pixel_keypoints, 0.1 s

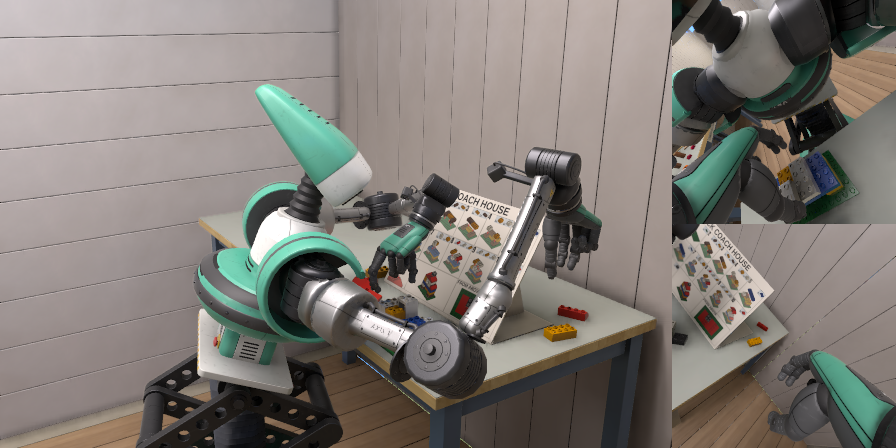R 384 72 1093, 1 95 30, 66 -23 71, 44, tips 15 17 124, 24 77 125, 6 77 125, -10 40 66, -22 39 60. L 127 126 1389, 1 95 30, 88 -15 44, 78, tips 15 -1 124, 23 -93 126, 7 -93 125, -10 -41 61, -21 -39 55. Base. Camera 1426, -1 -96 -30

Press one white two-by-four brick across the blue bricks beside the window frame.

R728460500712570499729552502t500500500i500500500r500500499l500499500 L558502499574575498539587500t500500500i500500500m500501500r500500503l500500503 B500500500
